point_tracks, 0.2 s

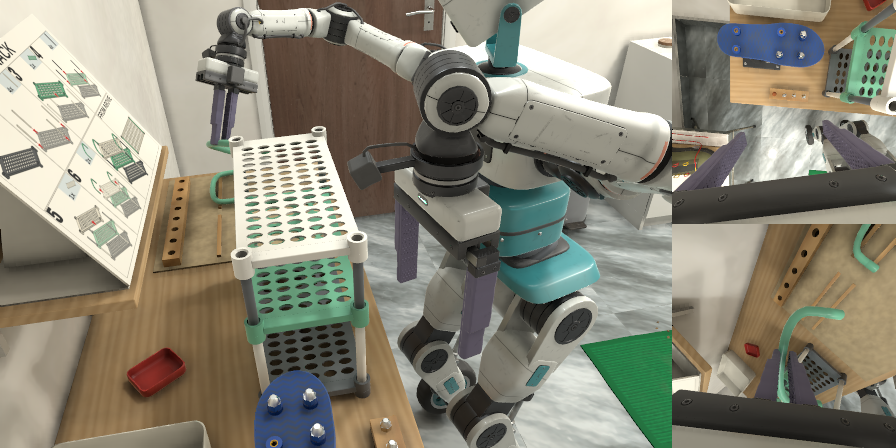R -256 -185 1215, -13 99 4, 77 8 64, 13. L 116 95 638, 5 83 56, -39 -50 77, 128. Base. Camera 786, -5 -83 -56
0: (225.9, 85.4, 1.211)
1: (212.4, 138.2, 1.204)
2: (226.0, 140.8, 1.226)
10: (441.0, 218.7, 0.571)
11: (404.2, 268.5, 0.696)
12: (471.8, 347.5, 0.581)
base: (0.000, 0.000, 0.000)

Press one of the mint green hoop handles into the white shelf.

0: (232.6, 66.2, 1.198)
1: (220.1, 117.0, 1.174)
2: (227.8, 120.1, 1.189)
10: (440.9, 219.0, 0.571)
11: (404.1, 268.9, 0.695)
12: (471.8, 347.8, 0.581)
